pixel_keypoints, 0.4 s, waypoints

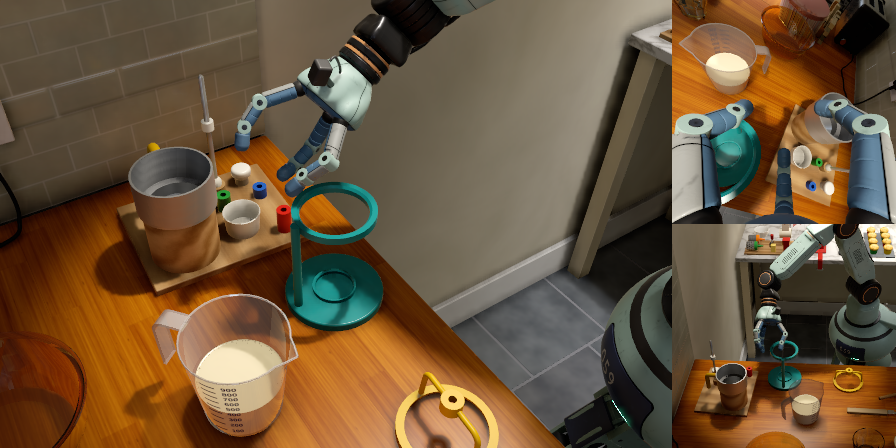R -74 -71 831, -65 75 9, -53 -54 66, 78, tips 0 -47 147, 40 23 146, -40 23 146. Base. Camera 713, 0 -74 -67

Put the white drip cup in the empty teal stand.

R501328569431426547427402579t500501500i500501500m500501500
